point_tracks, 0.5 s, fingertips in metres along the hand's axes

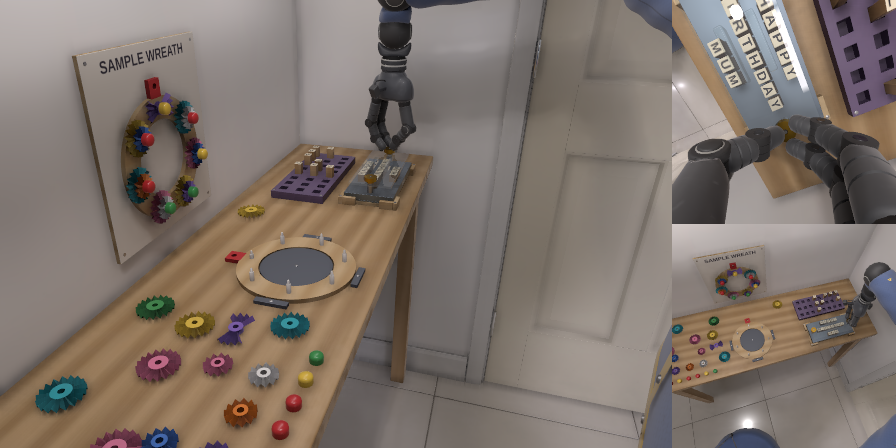R 137 -203 1306, 1 89 45, -72 -31 62, 2, tips 0 -11 172, 15 15 176, -15 13 177. Base. Camera 478, 0 -89 -45
0: (391.5, 93.7, 1.252)
1: (393.0, 142.8, 1.299)
2: (386.0, 140.9, 1.312)
3 thumb: (0.000, -0.011, 0.172)
4 index: (0.015, 0.015, 0.176)
5 middle: (-0.015, 0.013, 0.177)
base: (0.000, 0.000, 0.000)

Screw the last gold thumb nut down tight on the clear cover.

0: (391.7, 94.2, 1.252)
1: (398.0, 144.6, 1.290)
2: (381.5, 140.2, 1.322)
3 thumb: (0.000, -0.028, 0.177)
4 index: (0.015, 0.027, 0.178)
5 middle: (-0.015, 0.026, 0.178)
